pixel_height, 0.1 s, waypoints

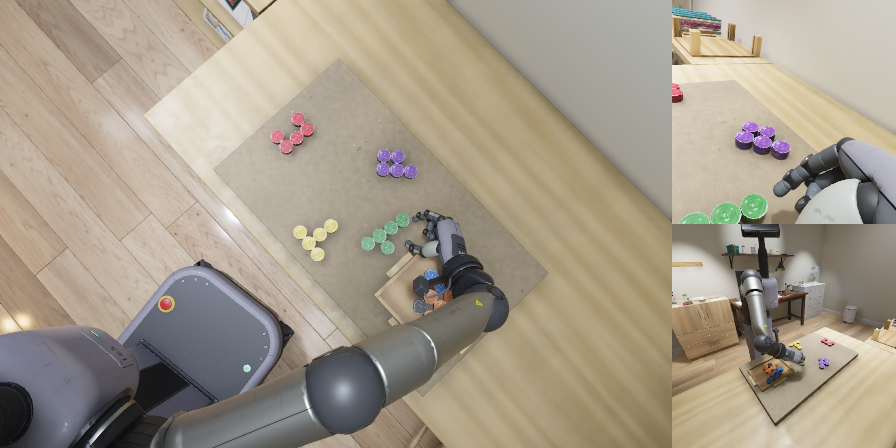R 141 925 108, -56 81 18, 29 -1 96, 19, tips 12 17 105, 13 62 106, 5 36 63, -9 34 56. Base. Camera 998, 1 99 13, 100 -1 0

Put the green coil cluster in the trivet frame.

R411226069498487499499t500500500i500500500m500500500r500501499 B500500500
